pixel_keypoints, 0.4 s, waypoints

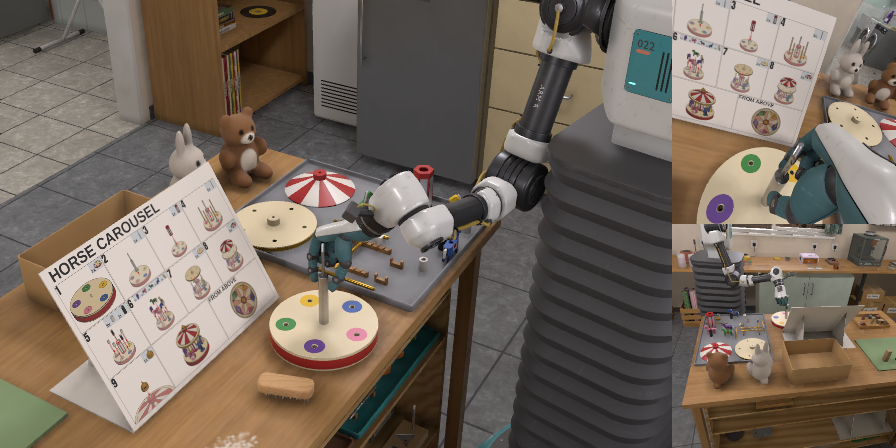R -21 99 1583, -23 93 29, -73 -36 57, 14, tips 15 26 124, 15 68 126, 6 44 73, -10 42 64, -21 39 59. Base. Camera 1860, 0 -84 -54

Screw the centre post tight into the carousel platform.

R502489501495589500479576502t500500500i500500500m500500500r500499501l500500501 B500500500
